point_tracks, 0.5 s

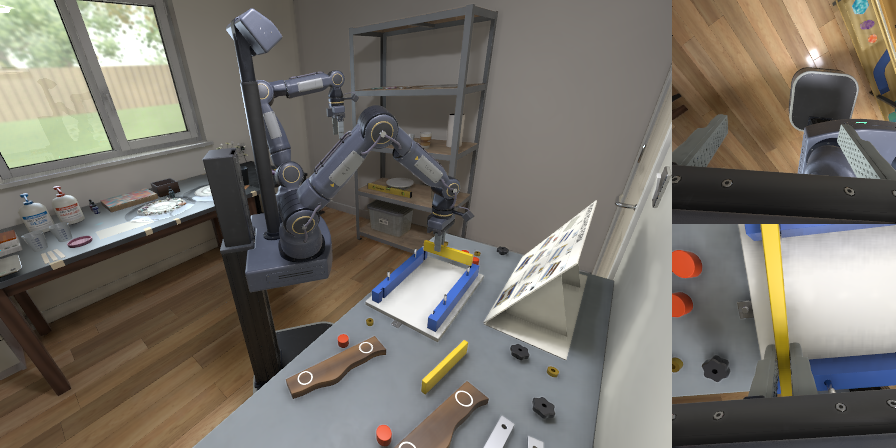R 360 80 1052, 6 89 44, -67 37 -64, 11. L 11 -408 1364, 6 90 44, 21 42 -88, 110. Base. Camera 653, -6 -89 -44
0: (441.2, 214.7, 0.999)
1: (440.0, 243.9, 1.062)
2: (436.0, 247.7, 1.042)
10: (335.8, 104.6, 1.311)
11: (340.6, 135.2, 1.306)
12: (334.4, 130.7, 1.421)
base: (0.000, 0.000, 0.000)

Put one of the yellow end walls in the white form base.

0: (441.1, 215.8, 0.999)
1: (439.1, 245.6, 1.059)
2: (436.6, 248.0, 1.046)
10: (335.7, 104.6, 1.310)
11: (340.6, 135.2, 1.306)
12: (334.4, 130.7, 1.421)
